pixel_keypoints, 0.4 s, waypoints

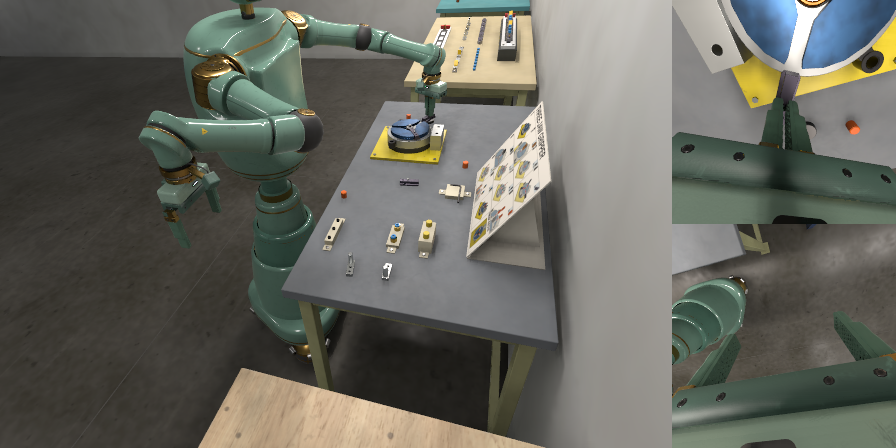R -288 0 888, 10 77 63, -32 62 -72, 110. L 361 -431 1601, 10 77 63, -66 -42 62, 5. Base. Camera 805, -10 -77 -63

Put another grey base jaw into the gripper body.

R347428500 L592288500589334498592335502 B500500500
